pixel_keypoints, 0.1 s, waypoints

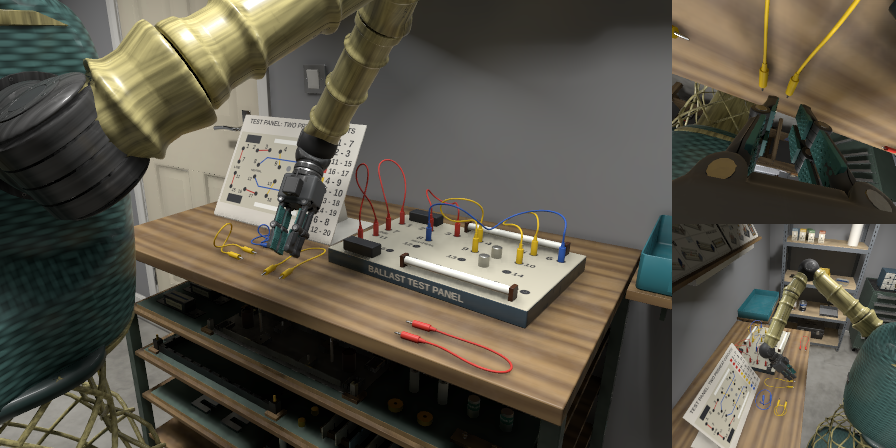R -103 41 1030, -27 93 -26, 88 13 -45, 26. Base. Camera 441, -2 -95 -33

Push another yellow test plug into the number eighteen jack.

R467465506440541508459548508 B500500500
